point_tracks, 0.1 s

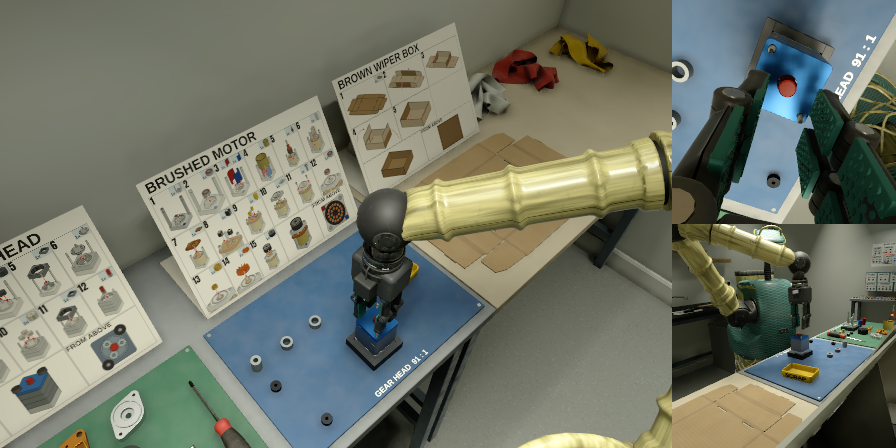R 68 148 885, -2 67 75, 75 51 -43, 32. Camera 890, 1 -67 -74
0: (380.4, 267.1, 0.795)
1: (363.0, 300.6, 0.896)
2: (386.6, 318.1, 0.874)

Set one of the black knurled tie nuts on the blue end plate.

0: (368.9, 277.2, 0.772)
1: (350.3, 313.5, 0.869)
2: (378.7, 325.7, 0.854)
